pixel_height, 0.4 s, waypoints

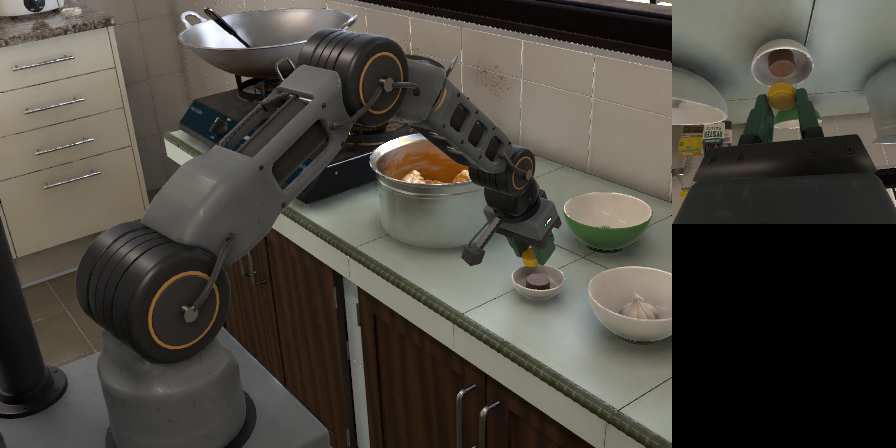R 263 603 1095, 34 88 32, -68 0 73, 30. Camera 694, -4 44 90, 100 8 0

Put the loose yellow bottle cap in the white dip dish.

R532256074500500500470
